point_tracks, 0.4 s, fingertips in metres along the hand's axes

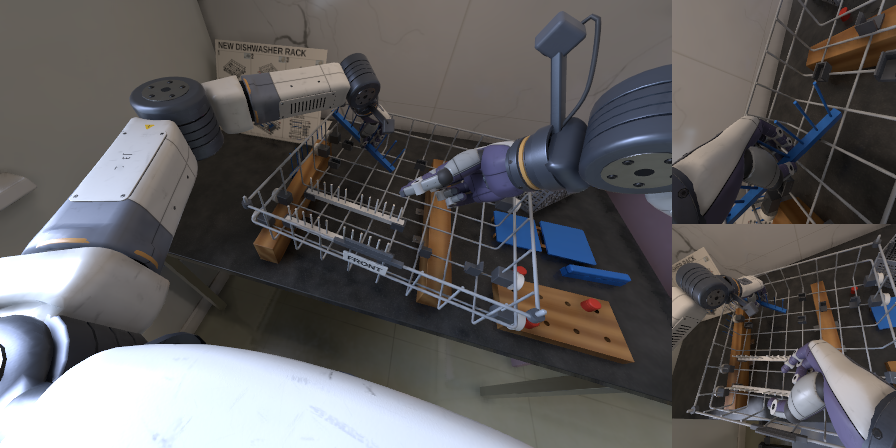R 121 -58 364, -82 28 50, 43 -28 86, 27, tips 16 18 125, 15 76 126, 7 43 74, -10 40 66, -21 39 60. L 88 -236 669, -25 39 89, -81 42 -41, 8, tips 18 -34 124, 27 -59 126, 5 -55 125, -13 -51 121, -28 -54 110. Base. Camera 509, 0 -62 -79
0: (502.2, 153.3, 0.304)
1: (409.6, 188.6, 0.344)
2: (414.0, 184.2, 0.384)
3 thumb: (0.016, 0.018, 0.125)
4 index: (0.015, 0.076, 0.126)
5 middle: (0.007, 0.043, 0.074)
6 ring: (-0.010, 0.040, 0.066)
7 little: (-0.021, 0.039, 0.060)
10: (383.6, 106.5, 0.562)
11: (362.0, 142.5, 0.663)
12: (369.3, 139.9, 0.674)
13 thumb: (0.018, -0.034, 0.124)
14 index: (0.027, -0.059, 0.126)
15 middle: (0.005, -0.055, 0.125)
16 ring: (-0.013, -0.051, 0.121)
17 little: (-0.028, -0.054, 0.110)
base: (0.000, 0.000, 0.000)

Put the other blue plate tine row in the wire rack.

0: (502.4, 153.5, 0.303)
1: (409.6, 188.8, 0.343)
2: (414.0, 184.4, 0.383)
3 thumb: (0.015, 0.018, 0.125)
4 index: (0.015, 0.077, 0.126)
10: (382.0, 103.8, 0.558)
11: (364.5, 142.5, 0.659)
12: (369.8, 140.5, 0.667)
13 thumb: (0.012, -0.070, 0.105)
14 index: (0.019, -0.039, 0.117)
15 middle: (0.005, -0.046, 0.121)
16 ring: (-0.012, -0.049, 0.120)
